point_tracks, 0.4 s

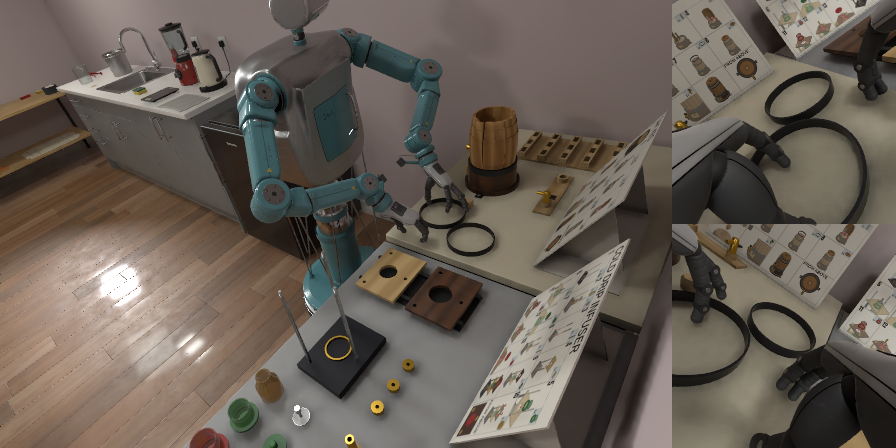R 234 28 1210, 32 63 70, 79 23 -56, 52, tips 19 17 124, 24 84 125, 4 85 125. L 337 -63 1292, 6 87 49, -68 -32 66, 86, tips 15 -11 124, 21 -84 126, 2 -141 112. Base. Camera 1575, -21 -77 -60
0: (403.3, 206.3, 1.126)
1: (400.6, 229.4, 1.231)
2: (421.8, 235.1, 1.190)
3: (0.019, 0.017, 0.124)
4: (0.024, 0.084, 0.125)
5: (0.004, 0.085, 0.125)
10: (440.2, 169.7, 1.234)
11: (424.1, 199.3, 1.327)
12: (451.7, 208.7, 1.257)
13: (0.015, -0.011, 0.124)
14: (0.021, -0.084, 0.126)
15: (0.002, -0.141, 0.112)
base: (0.000, 0.000, 0.000)

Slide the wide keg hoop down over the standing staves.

0: (403.3, 206.3, 1.126)
1: (400.6, 229.4, 1.231)
2: (421.7, 235.1, 1.190)
3: (0.020, 0.017, 0.124)
5: (0.003, 0.084, 0.125)
10: (440.1, 169.8, 1.234)
11: (425.3, 199.8, 1.324)
12: (450.3, 208.3, 1.261)
13: (0.015, -0.009, 0.125)
15: (0.004, -0.111, 0.125)
